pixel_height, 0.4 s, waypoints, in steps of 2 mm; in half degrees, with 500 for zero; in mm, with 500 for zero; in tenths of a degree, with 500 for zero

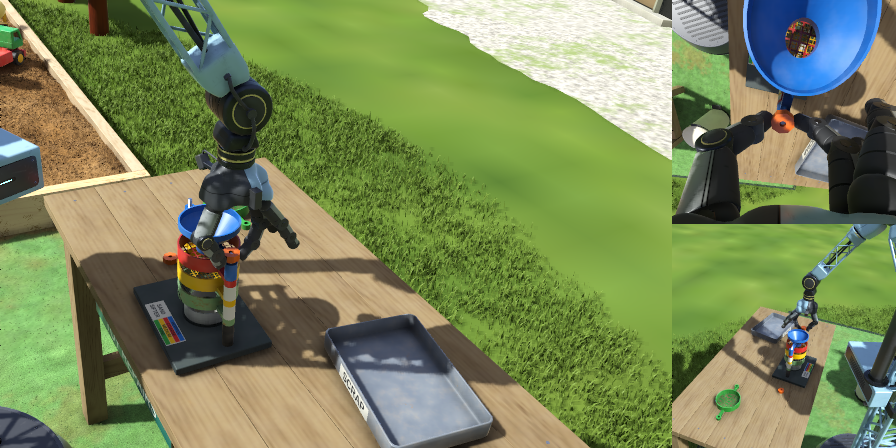R -102 668 965, 0 100 0, 75 0 66, 24, tips 0 -26 175, 30 110 168, 0 21 177, -30 110 169. Base. Camera 1652, 6 52 85, 99 -12 0

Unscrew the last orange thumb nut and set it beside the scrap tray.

R232251494500453500485t500517494i500489507m500474490r500493505 B500500500
